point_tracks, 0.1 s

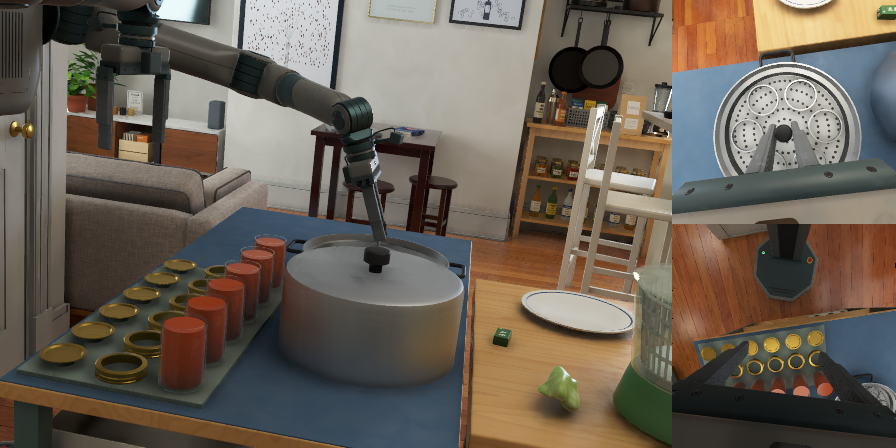R -368 -154 1404, -11 96 25, 46 -18 87, 128. L 96 20 1673, 24 95 19, -16 23 -96, 27. Base. Camera 535, 10 -96 -25
0: (134.6, 71.1, 1.374)
1: (102.3, 141.5, 1.340)
2: (158.8, 134.9, 1.469)
10: (366.4, 178.6, 1.650)
11: (378.1, 234.8, 1.651)
12: (380.5, 229.4, 1.696)
base: (0.000, 0.000, 0.000)

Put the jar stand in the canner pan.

0: (134.2, 70.8, 1.374)
1: (101.9, 141.2, 1.340)
2: (158.4, 134.6, 1.469)
10: (365.8, 180.5, 1.652)
11: (378.3, 235.1, 1.665)
12: (379.3, 232.8, 1.684)
